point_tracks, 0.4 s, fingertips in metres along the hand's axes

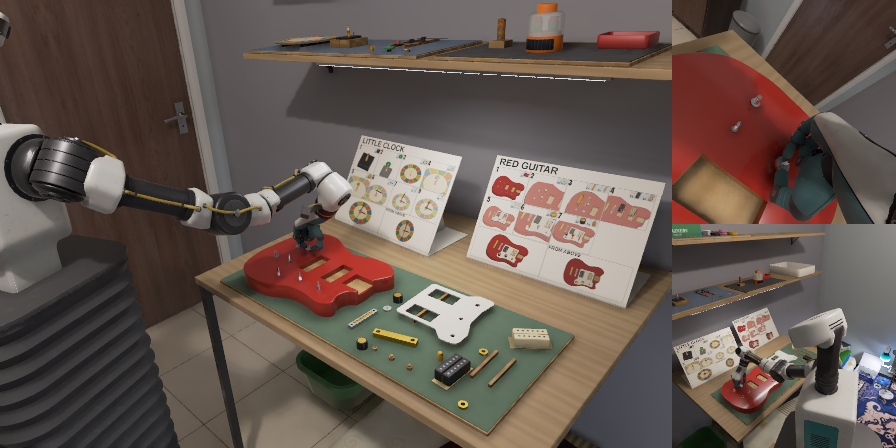R -75 75 1469, 8 91 41, -77 -20 60, 6, tips 17 31 107, 18 61 108, 6 43 68, -10 41 61, -22 40 55. Base. Camera 1504, -8 -91 -41
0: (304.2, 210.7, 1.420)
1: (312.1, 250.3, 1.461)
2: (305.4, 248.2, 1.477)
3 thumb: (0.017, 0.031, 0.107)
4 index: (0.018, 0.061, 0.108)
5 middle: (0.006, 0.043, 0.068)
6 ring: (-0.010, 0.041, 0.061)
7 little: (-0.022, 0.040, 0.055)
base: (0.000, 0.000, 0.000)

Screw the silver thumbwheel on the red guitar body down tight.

0: (304.4, 211.2, 1.419)
1: (310.1, 251.1, 1.460)
2: (307.2, 248.4, 1.477)
3 thumb: (0.018, 0.036, 0.104)
4 index: (0.019, 0.054, 0.105)
5 middle: (0.006, 0.044, 0.066)
6 ring: (-0.010, 0.042, 0.059)
7 little: (-0.021, 0.040, 0.053)
